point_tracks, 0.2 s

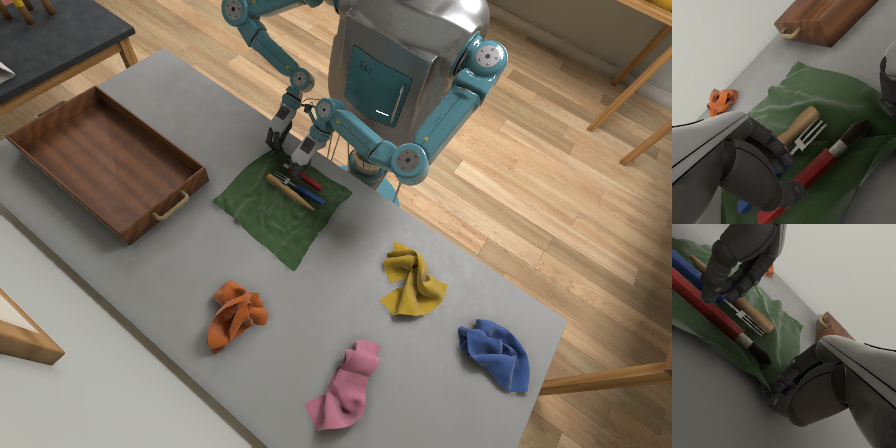R -195 -268 1233, -22 58 78, -56 58 -59, 0, tips 16 43 122, 21 56 124, 5 57 123. L -109 -171 1163, -10 45 89, 61 -68 41, 22, tips 15 -28 125, 21 -65 125, 5 -66 125. Base. Camera 1792, 12 -47 -87
0: (281.1, 115.0, 1.138)
1: (279.3, 142.4, 1.238)
2: (275.4, 145.1, 1.227)
3: (0.016, 0.043, 0.122)
4: (0.021, 0.056, 0.124)
5: (0.005, 0.057, 0.123)
10: (301.4, 145.5, 1.057)
11: (305.1, 165.4, 1.172)
12: (296.5, 173.5, 1.155)
13: (0.015, -0.028, 0.125)
14: (0.021, -0.065, 0.125)
15: (0.005, -0.066, 0.125)
base: (0.000, 0.000, 0.000)

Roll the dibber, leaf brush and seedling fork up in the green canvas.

0: (281.2, 115.0, 1.138)
1: (279.4, 142.4, 1.238)
2: (275.5, 145.1, 1.226)
3: (0.017, 0.047, 0.120)
4: (0.021, 0.051, 0.122)
5: (0.005, 0.056, 0.123)
10: (304.6, 142.8, 1.044)
11: (310.5, 161.8, 1.163)
12: (296.5, 173.2, 1.137)
13: (0.015, -0.015, 0.125)
14: (0.021, -0.079, 0.125)
15: (0.005, -0.079, 0.126)
